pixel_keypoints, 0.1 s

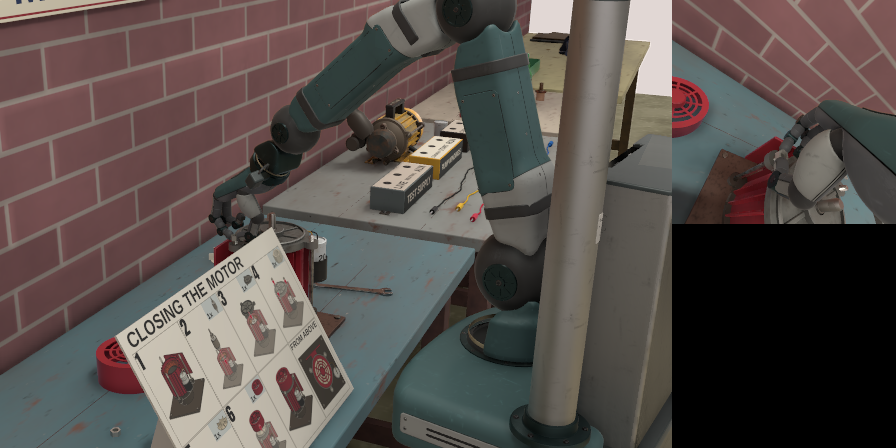R -164 29 1467, -2 94 35, -79 -23 57, 2, tips 17 34 106, 20 58 108, 7 44 77. Base. Camera 720, 2 -94 -34

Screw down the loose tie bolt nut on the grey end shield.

R399421500404526501396522499t502499500i499500500m500500499 B500500500
